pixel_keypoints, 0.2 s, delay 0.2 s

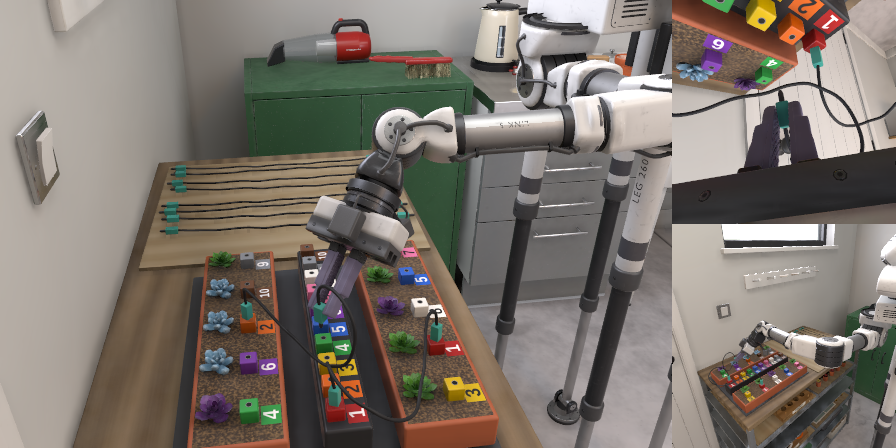R -13 95 730, -41 90 -15, 83 30 -47, 11. Base. Camera 609, -1 -87 -48

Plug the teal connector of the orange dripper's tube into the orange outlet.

R541552529492677514505687520 B500500500
